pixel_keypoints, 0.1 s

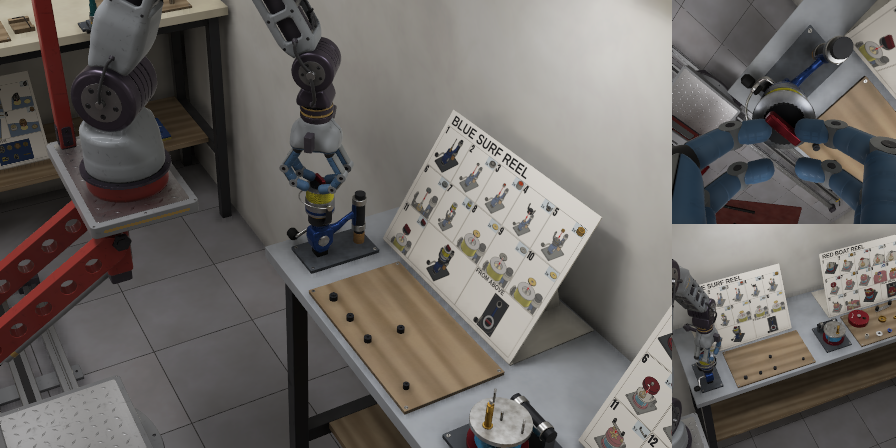R -36 -70 1728, -1 82 57, 96 18 -23, 17, tips 19 -17 131, 18 17 131, -18 17 131, -18 -16 130. Base. Camera 1105, 1 -82 -58

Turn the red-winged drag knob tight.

R482354497469437496495440499t500491498i500509498m500509500r500490500
